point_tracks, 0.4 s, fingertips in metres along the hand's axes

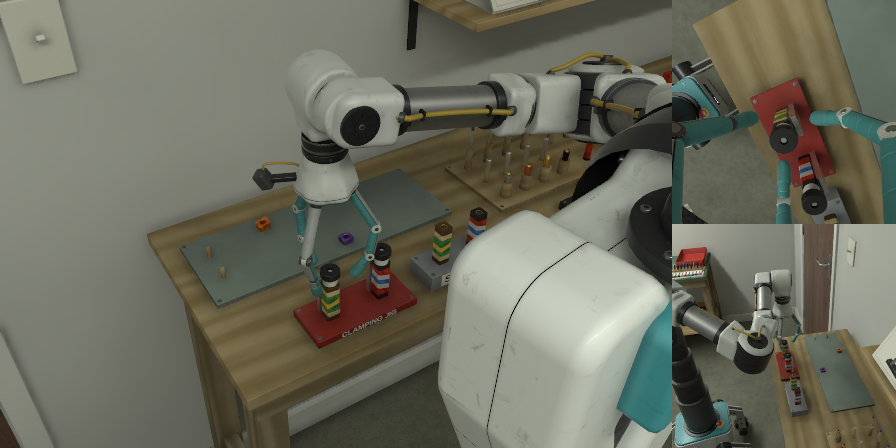R -11 70 970, 1 79 61, 39 -56 73, 62, tips 0 -37 200, 33 19 199, -33 19 200. Camera 748, -1 -79 -62
0: (325.6, 204.3, 0.897)
1: (315.6, 289.3, 0.940)
2: (338.1, 254.4, 1.000)
3 thumb: (0.000, -0.037, 0.200)
4 index: (0.033, 0.019, 0.199)
5 middle: (-0.033, 0.019, 0.200)

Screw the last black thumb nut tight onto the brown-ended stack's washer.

0: (325.5, 182.3, 0.875)
1: (315.3, 270.4, 0.917)
2: (338.4, 235.8, 0.978)
4 index: (0.034, 0.020, 0.199)
5 middle: (-0.033, 0.020, 0.200)
